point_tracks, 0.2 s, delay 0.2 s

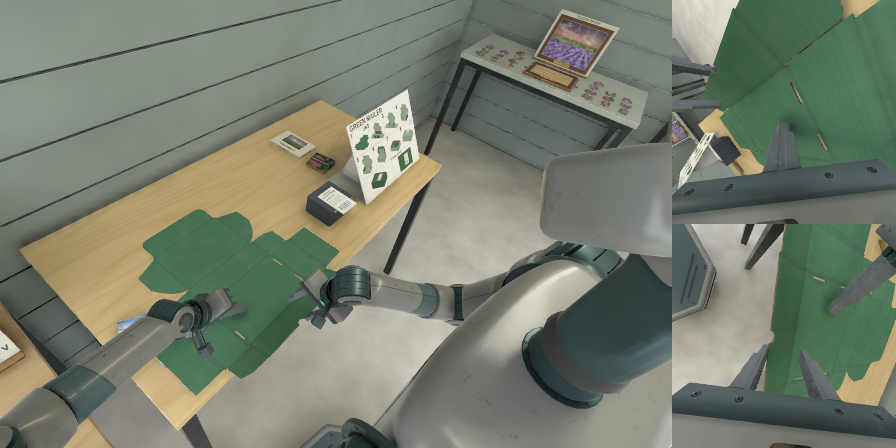R -92 223 967, -49 36 80, -64 -77 -5, 57. L -259 225 969, 29 13 95, -77 62 15, 0. Base. Camera 910, 14 -67 -73
0: (321.5, 297.1, 0.872)
1: (310.3, 316.4, 0.969)
2: (291.8, 294.9, 0.965)
10: (211.9, 310.9, 0.855)
11: (236.6, 308.5, 0.970)
12: (242.0, 304.2, 0.967)
base: (0.000, 0.000, 0.000)

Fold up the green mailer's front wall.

0: (308.0, 280.9, 0.867)
1: (297.5, 301.6, 0.964)
2: (279.4, 280.0, 0.960)
10: (212.4, 312.7, 0.861)
11: (236.7, 310.6, 0.976)
12: (242.1, 306.3, 0.973)
base: (0.000, 0.000, 0.001)
